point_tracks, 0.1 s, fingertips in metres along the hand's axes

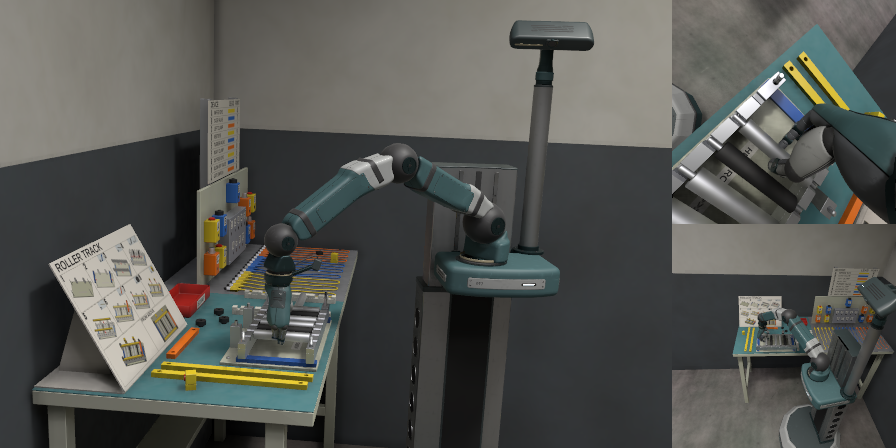R -127 262 1649, -3 69 72, -10 72 -69, 8, tips 15 30 124, 15 62 125, 7 44 63. Base. Camera 628, 4 -98 -19
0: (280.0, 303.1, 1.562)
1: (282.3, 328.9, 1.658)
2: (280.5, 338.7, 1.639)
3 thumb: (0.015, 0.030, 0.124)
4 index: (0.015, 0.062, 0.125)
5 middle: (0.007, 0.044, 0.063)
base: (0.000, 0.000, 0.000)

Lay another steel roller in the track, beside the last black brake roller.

0: (280.0, 302.9, 1.562)
1: (282.4, 328.4, 1.659)
2: (280.4, 339.1, 1.638)
3 thumb: (0.015, 0.029, 0.124)
4 index: (0.015, 0.063, 0.125)
